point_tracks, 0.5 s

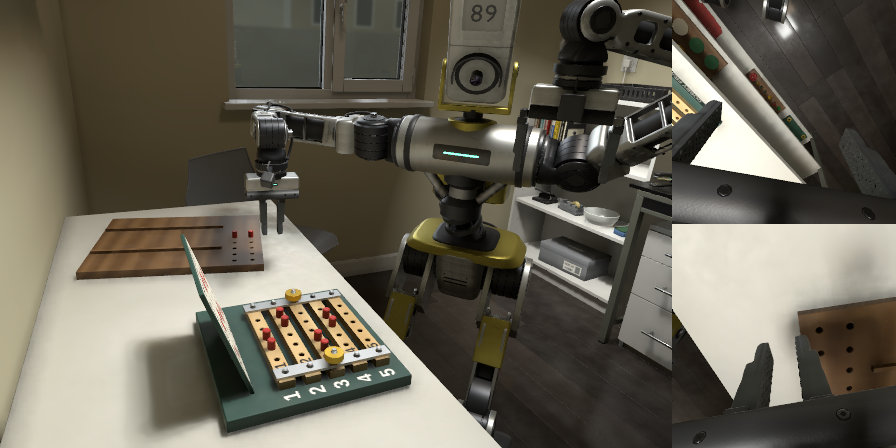R -141 10 1063, -4 94 34, -96 6 -26, 22. L 341 -85 737, -4 94 35, 89 19 -40, 110. Base. Camera 486, 4 -94 -35
0: (270.6, 174.4, 1.022)
1: (280.7, 226.8, 1.069)
2: (261.4, 227.9, 1.058)
10: (575.1, 86.3, 0.695)
11: (605.9, 174.0, 0.711)
12: (513.7, 161.7, 0.763)
base: (0.000, 0.000, 0.000)

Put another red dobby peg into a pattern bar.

0: (252.8, 170.3, 1.136)
1: (262.4, 218.0, 1.182)
2: (244.8, 218.5, 1.173)
10: (575.0, 86.3, 0.695)
11: (605.9, 174.0, 0.711)
12: (513.7, 161.7, 0.763)
